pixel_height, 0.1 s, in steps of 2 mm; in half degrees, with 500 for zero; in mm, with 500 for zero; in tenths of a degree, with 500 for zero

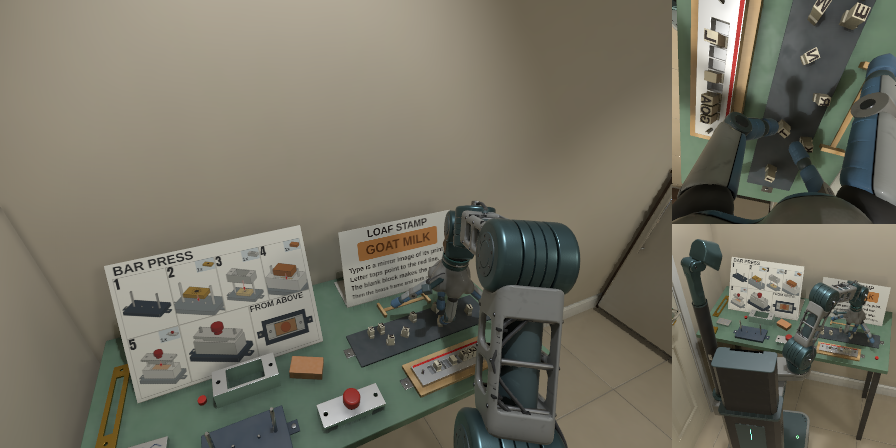R 277 641 589, 0 100 0, 11 0 99, 27, tips 0 -23 158, 124 0 138, 0 23 158, -124 0 138. Base. Camera 1474, 0 53 85, 100 0 0

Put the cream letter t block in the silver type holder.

R441313411501499500501t500500500i500500500m500500500r500500500
